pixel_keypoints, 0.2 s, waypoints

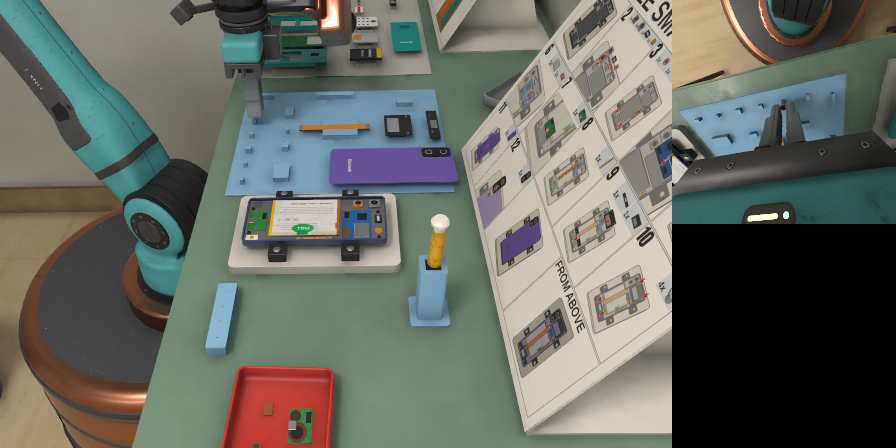R -115 -169 909, 3 75 66, 2 -66 75, 8. Camera 1364, -3 -75 -66

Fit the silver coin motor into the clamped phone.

R407191491417319494419307490
